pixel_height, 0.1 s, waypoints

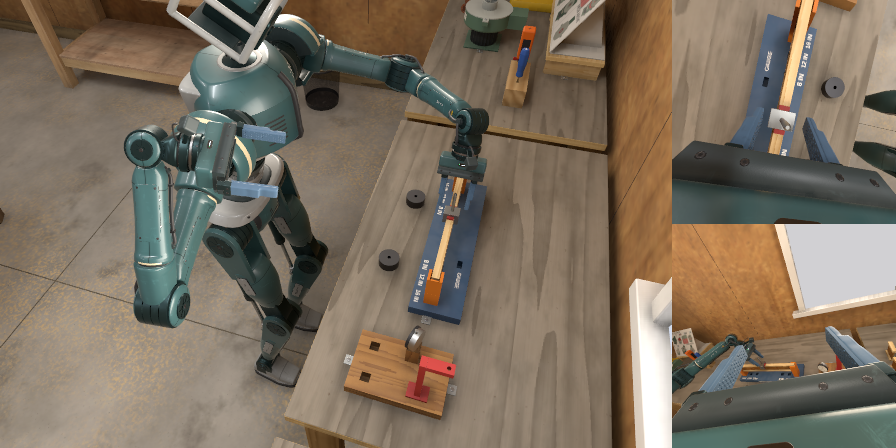R -123 576 642, 98 19 -3, -5 11 -99, 110. L 266 952 897, -14 91 -38, -95 -1 31, 56. Base. Camera 1128, -3 75 66, 100 4 0

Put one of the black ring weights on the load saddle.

R274162551 L454193200500500500500 B500500500
